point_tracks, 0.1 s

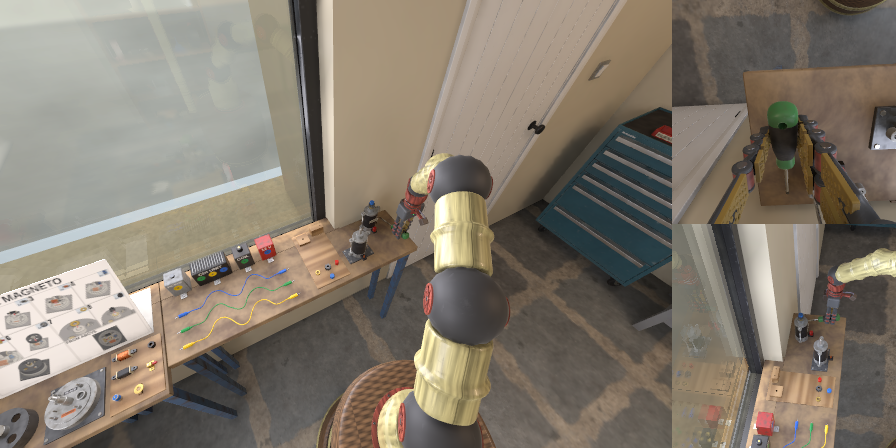R 279 30 1138, -4 59 80, -89 35 -30, 31. Camera 952, 0 -65 -76
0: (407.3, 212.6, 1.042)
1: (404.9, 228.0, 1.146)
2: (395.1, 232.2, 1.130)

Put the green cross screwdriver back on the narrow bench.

0: (406.1, 216.4, 1.058)
1: (403.5, 232.7, 1.157)
2: (396.4, 235.9, 1.146)
